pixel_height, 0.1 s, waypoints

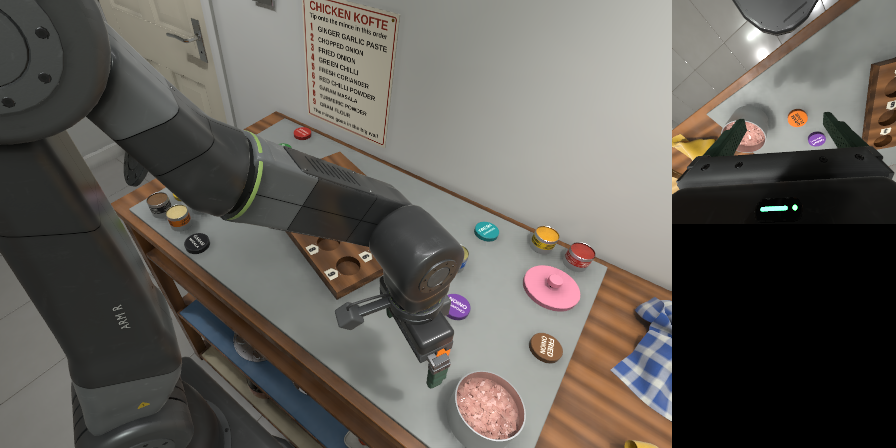R 116 540 282, 13 99 6, -38 -1 92, 110. Base. Camera 701, 0 71 70, 100 0 0

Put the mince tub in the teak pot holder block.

R462369144500503498500 B501500500
